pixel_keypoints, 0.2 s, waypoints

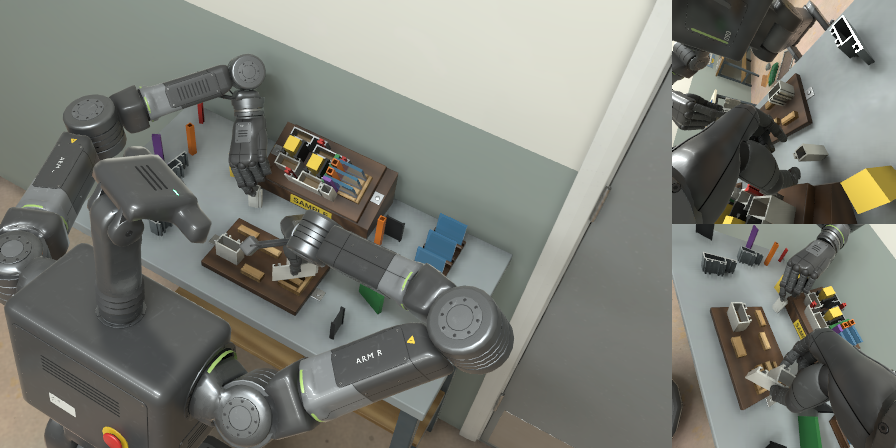R -78 67 1425, -7 63 77, -18 -77 61, 13, tips 15 28 124, 15 66 125, 6 45 63, -10 42 56, -22 42 51. L -163 -87 1596, 27 67 70, 24 -75 62, 25, tips 15 -19 124, 15 -74 126, 6 -43 75, -10 -40 66, -21 -39 60. Base. Camera 1277, 7 -62 -78

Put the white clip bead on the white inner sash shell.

R444483506443552508443539503t502521493i503480493m500500500r500500500l500500500 L399371502424422503416449500t500500500i500500500m500499500r500500500l500500500
